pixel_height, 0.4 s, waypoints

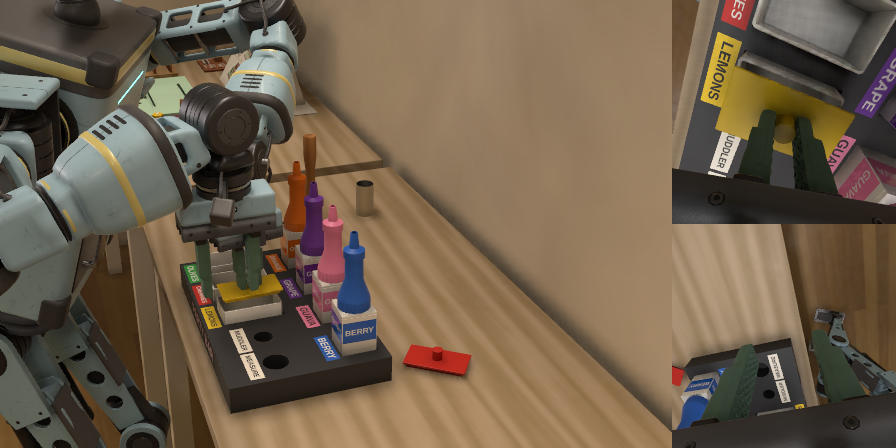R -132 537 963, 0 100 0, -95 0 -32, 45. L -147 723 1307, 2 100 0, 88 -1 48, 16. Base. Camera 829, 0 43 90, 100 1 0

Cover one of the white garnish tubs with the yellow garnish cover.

R229281292 L248279104500500500495
